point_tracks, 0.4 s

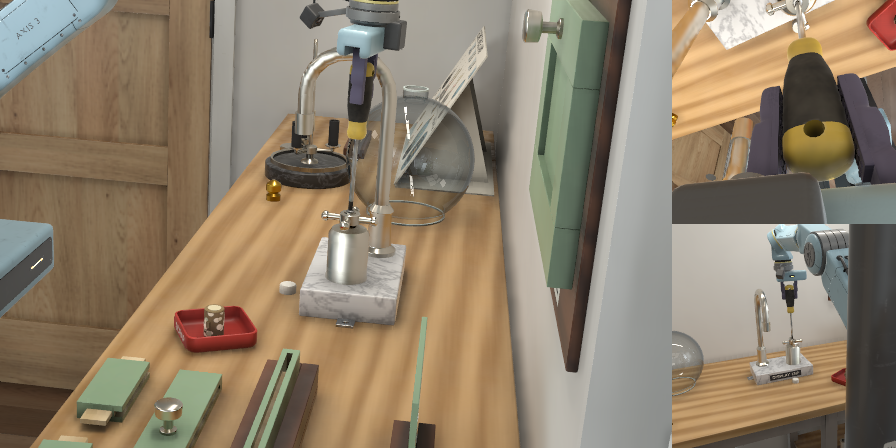R 39 -177 1410, -9 95 31, -32 27 -91, 31. Base. Camera 1415, 6 -95 -32
0: (373.6, -3.3, 1.372)
1: (370.2, 85.8, 1.433)
2: (358.8, 91.9, 1.387)
base: (0.000, 0.000, 0.000)

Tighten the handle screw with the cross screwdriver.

0: (378.8, 1.7, 1.367)
1: (375.1, 93.1, 1.413)
2: (364.7, 94.6, 1.399)
